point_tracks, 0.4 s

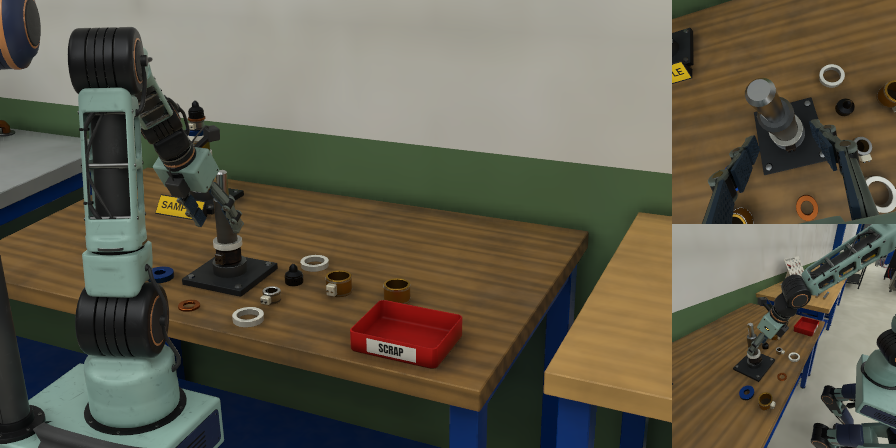R -232 -9 1848, 27 61 74, 89 14 -44, 75. Base. Camera 818, -4 -92 -38
0: (192.1, 178.6, 1.759)
1: (195.6, 215.2, 1.869)
2: (236.4, 221.9, 1.827)
base: (0.000, 0.000, 0.000)

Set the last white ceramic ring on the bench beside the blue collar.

0: (195.4, 183.3, 1.769)
1: (198.6, 219.4, 1.879)
2: (239.3, 226.2, 1.837)
